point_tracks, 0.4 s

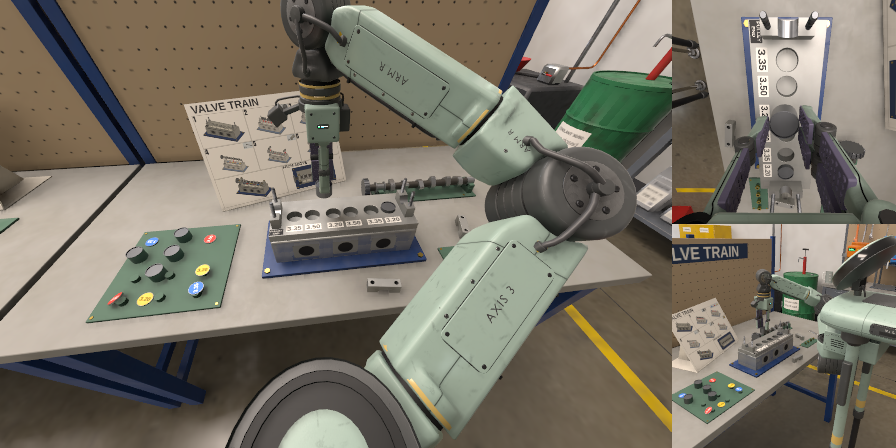R -26 -93 458, -1 71 70, -13 -70 71, 34. Base. Head -7 45. Camera 461, 0 -71 -70
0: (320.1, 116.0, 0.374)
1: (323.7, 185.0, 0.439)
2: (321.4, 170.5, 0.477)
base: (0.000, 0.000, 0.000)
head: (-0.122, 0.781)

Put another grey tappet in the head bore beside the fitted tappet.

0: (371.5, 132.8, 0.410)
1: (367.8, 194.0, 0.476)
2: (362.7, 180.5, 0.512)
head: (-0.121, 0.781)
